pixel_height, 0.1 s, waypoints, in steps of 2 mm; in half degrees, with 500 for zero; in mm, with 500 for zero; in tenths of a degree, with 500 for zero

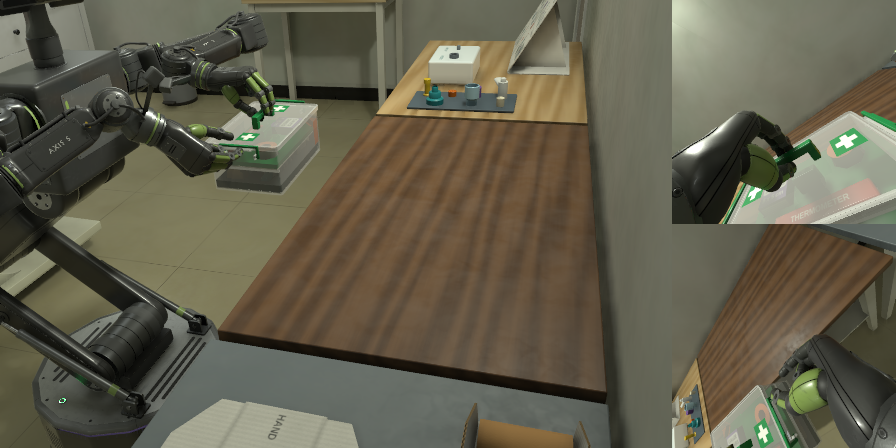R -220 429 1089, 60 27 75, 50 62 -61, 10, tips 15 29 125, 15 63 125, 6 44 75, -10 40 66, -21 39 59. L -185 442 1301, 59 78 -19, -74 62 25, 9, tips 15 -33 124, 23 -56 125, 7 -57 124, -10 -43 56, -22 -42 51. Base. Camera 1396, -3 49 87, 100 6 0

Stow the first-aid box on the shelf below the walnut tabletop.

R233145482500500500501t500500500i500501500m500500499r500500500l501500500 L264111477500500500491t503475490i498510495m498509495r500500500l501501500 B491499504
